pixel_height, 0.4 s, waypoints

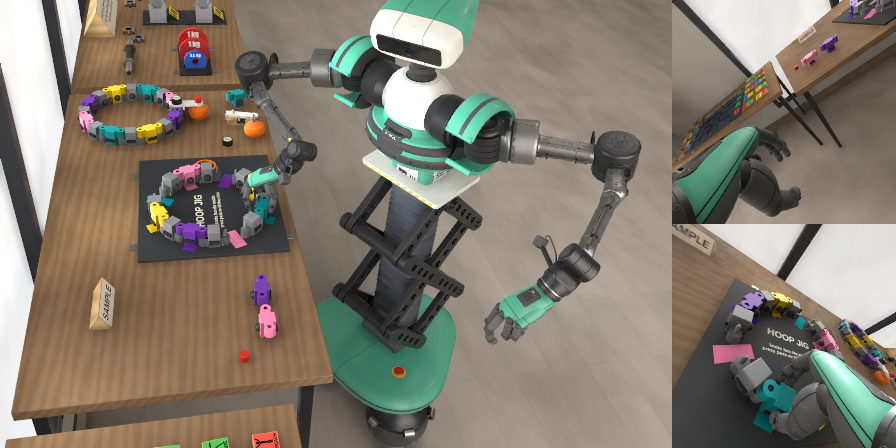R -119 1135 1503, -1 100 0, -98 0 19, 35, tips 12 18 124, 24 68 125, 6 69 124, -10 43 56, -22 42 51. L 442 1051 1002, -2 100 1, 95 2 32, 44, tips 16 -17 124, 24 -76 125, 7 -77 125, -10 -40 66, -21 -39 60. Base. Camera 1187, 5 62 79, 100 -8 0

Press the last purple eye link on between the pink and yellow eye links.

R259206052500500500510t502498500i500508500m500507501r500499504l500499504 L504333136500500500499t500500500i501500500r500500500l500500500 B500500500
